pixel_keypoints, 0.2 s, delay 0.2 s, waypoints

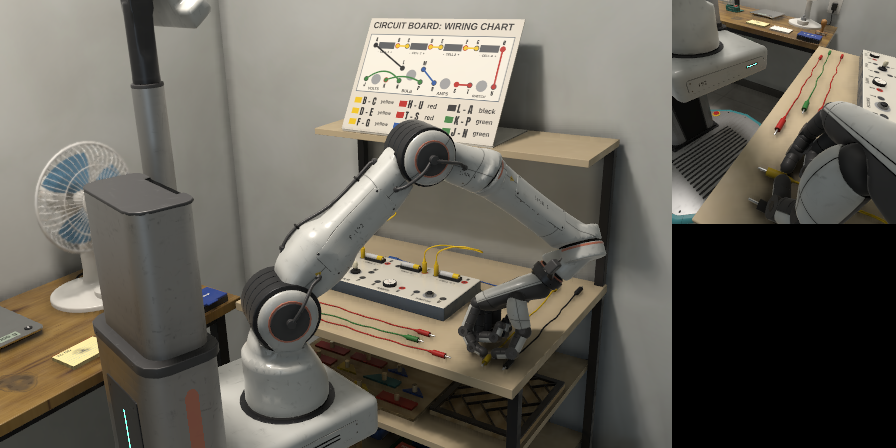R 308 274 1470, -17 98 -5, -84 -13 52, 0, tips 27 53 152, 26 81 156, 9 61 98, -14 57 88, -30 57 79. Camera 1519, -5 -94 -34

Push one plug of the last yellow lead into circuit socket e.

R662618500655708501645705501t498504499i501494497m500500493r500501494l500502495
